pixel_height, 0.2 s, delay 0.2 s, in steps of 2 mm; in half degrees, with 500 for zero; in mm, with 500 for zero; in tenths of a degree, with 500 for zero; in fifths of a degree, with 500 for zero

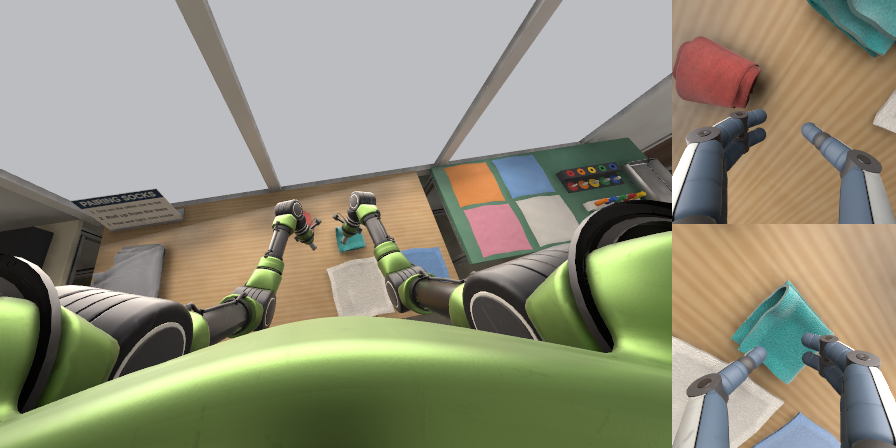R 63 935 364, -1 99 13, 47 -11 87, 38, tips 0 -28 145, 12 27 147, -12 27 147. L -120 936 333, -1 99 13, 62 11 -78, 38, tips 0 28 145, 12 -27 146, -12 -27 146. Base. Head -5 66. Camera 1821, 1 92 40, 100 -1 0

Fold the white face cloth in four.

R349234444501500501501t500500501i500500500m500500500 L308240444501500501501t500500500i500500500m500500500 B434432524
